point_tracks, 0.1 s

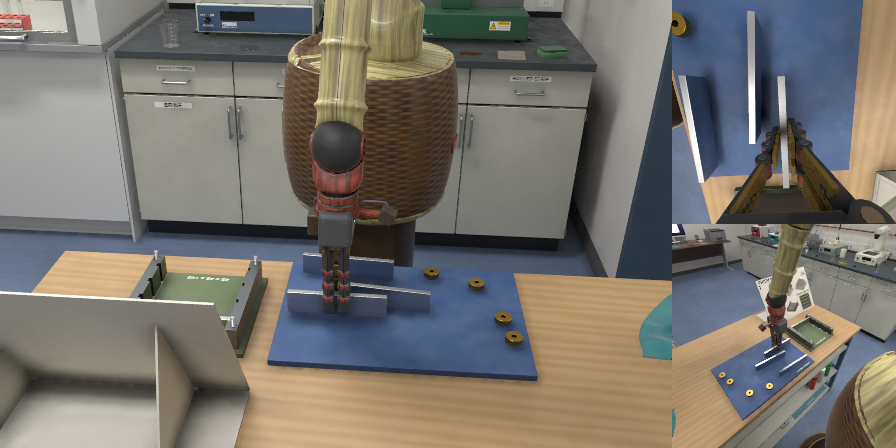R 2 125 1233, 0 88 48, -10 47 -87, 10. Base. Camera 749, 0 -88 -48
0: (336.5, 235.2, 1.176)
1: (337.0, 292.2, 1.246)
2: (335.3, 302.1, 1.220)
base: (0.000, 0.000, 0.000)

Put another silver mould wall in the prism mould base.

0: (334.4, 212.6, 1.156)
1: (334.8, 273.3, 1.222)
2: (333.5, 279.8, 1.205)
